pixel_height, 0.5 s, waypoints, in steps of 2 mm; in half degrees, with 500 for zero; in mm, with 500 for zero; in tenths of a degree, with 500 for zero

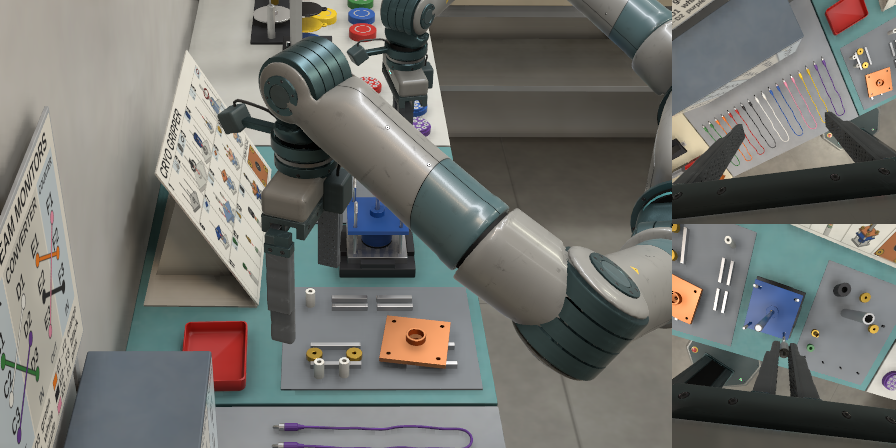R 122 1002 1636, 0 100 0, -18 0 98, 15. L -23 767 955, 0 100 0, 34 0 94, 128. Base. Camera 1979, 1 58 82, 100 -1 0

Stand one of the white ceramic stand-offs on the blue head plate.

R399164473500500500493 L306290606 B500500500
